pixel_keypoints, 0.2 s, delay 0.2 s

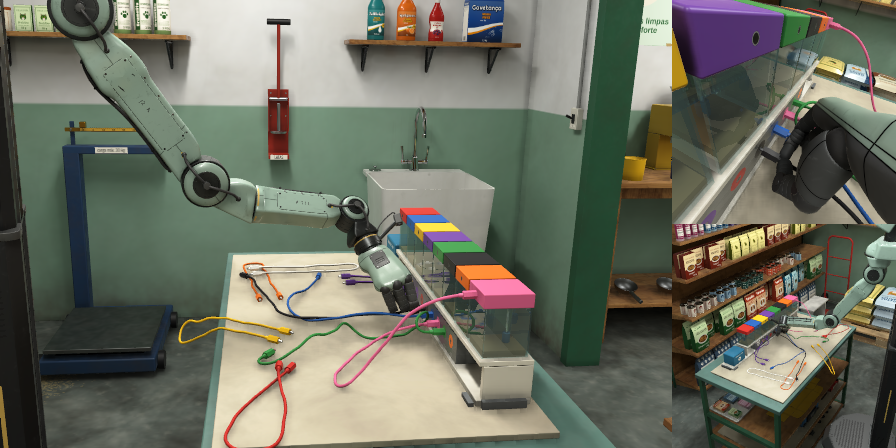R 168 198 1494, 38 88 29, 23 21 -95, 0, tips 22 46 129, 25 64 133, 8 54 76, -14 52 68. Base. Camera 595, 2 -97 -24

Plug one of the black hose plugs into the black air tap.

R562558503579624505584629501t505528480i507471475m500500499r500500500 B499500500
